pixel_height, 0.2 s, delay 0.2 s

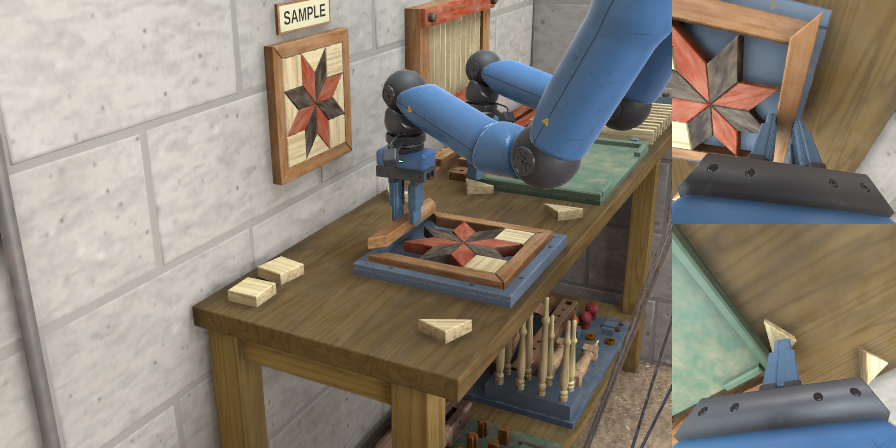R 278 536 1677, -7 100 -6, -77 -10 -64, 0. L 107 513 1376, 0 100 0, -85 1 53, 24. Base. Camera 580, -1 36 93, 100 4 0

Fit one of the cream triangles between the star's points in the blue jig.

R474176036490500512501 L406213067500500500496 B500500500
